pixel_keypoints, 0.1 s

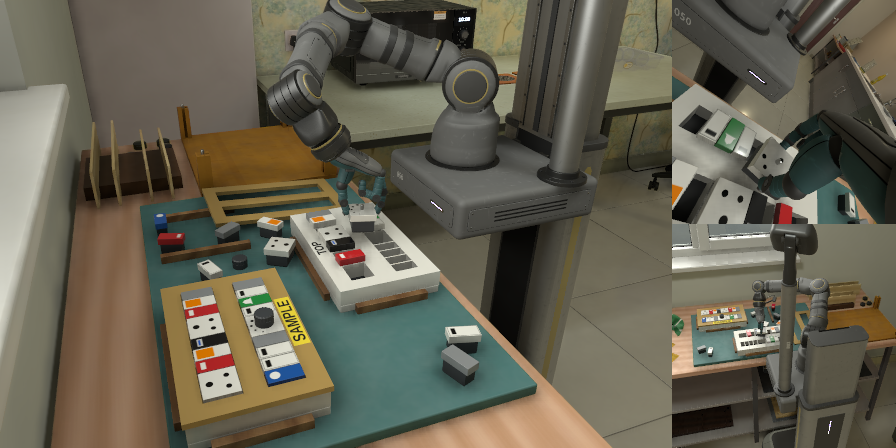R 44 -26 933, -1 89 46, 100 -3 8, 24, tips 13 13 105, 13 64 106, 5 38 53. Base. Camera 1321, 0 -89 -46

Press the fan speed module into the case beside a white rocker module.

R541373506530478504547474508t501516498i502484497m500500500 B500500500
